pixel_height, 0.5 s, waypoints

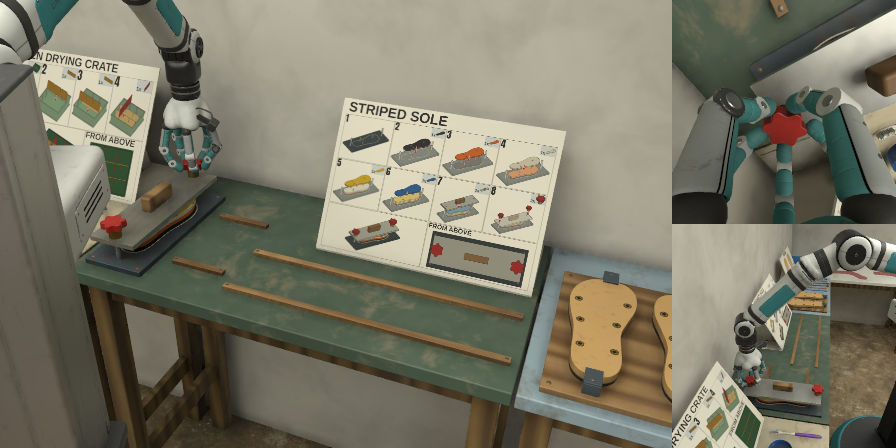R -299 672 1356, 0 100 -1, -97 0 23, 41, tips 0 -27 146, 23 -14 146, 23 19 146, -17 24 147, -26 -7 146. Base. Camera 767, 1 52 85, 100 -1 0

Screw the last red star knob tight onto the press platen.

R187150126517499498513t500490499i512501500m501509500r495505500l492496500 B500500500
